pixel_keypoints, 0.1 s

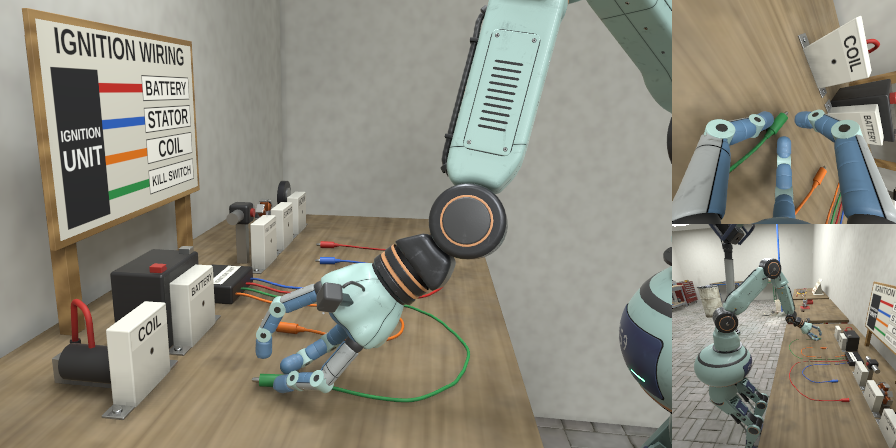R -59 152 613, -76 61 21, -25 -58 78, 29, tips 0 -23 147, 20 11 146, -19 11 147. Base. Camera 317, 0 -97 -23

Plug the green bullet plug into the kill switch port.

R528622503446739508440696498t500504500i497498500m504498499 B500500500
